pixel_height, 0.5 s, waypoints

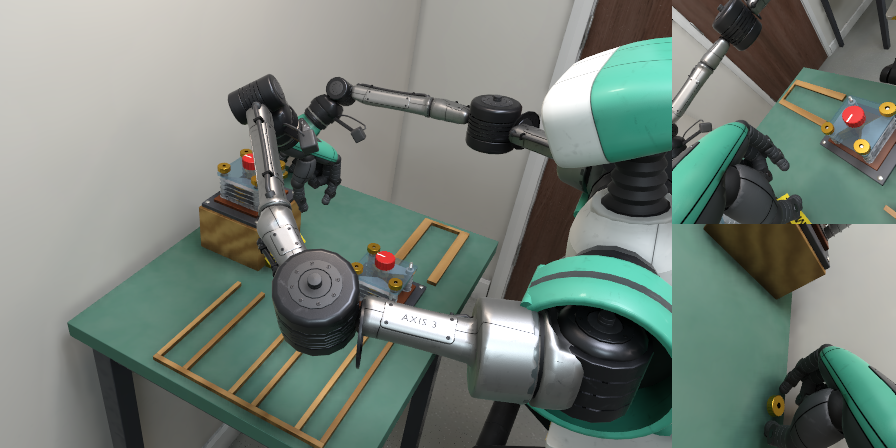R -64 691 1190, -23 94 26, -77 -1 -64, 20, tips 15 22 124, 15 71 125, 6 43 74, -10 40 66, -21 39 60. L 8 547 849, 0 100 -1, -79 0 -62, 16, tips 14 -25 124, 16 -69 126, 6 -43 74, -10 -40 66, -21 -39 60. Base. Camera 709, 5 57 82, 100 -8 0

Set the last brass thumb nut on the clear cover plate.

R282171015500500500501t500500500i500500500m500500500r500500500l500500500 L314200162500500500499t500500499i500500500m500500500r500500500l500500500 B500500500
